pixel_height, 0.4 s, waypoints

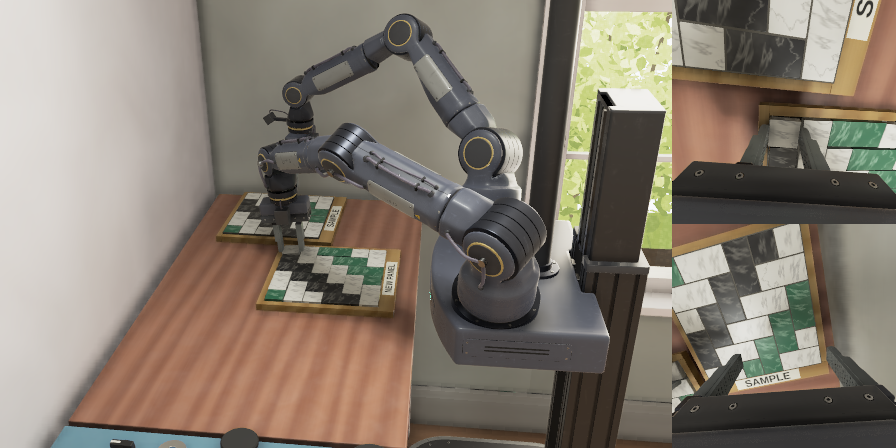R -102 753 1817, 0 100 0, 29 0 96, 110. L -121 833 1567, 10 100 -1, 99 -10 -13, 38. Base. Camera 864, -1 44 90, 100 2 0

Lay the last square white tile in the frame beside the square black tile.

R301173111 L290244033500500500515 B500500500
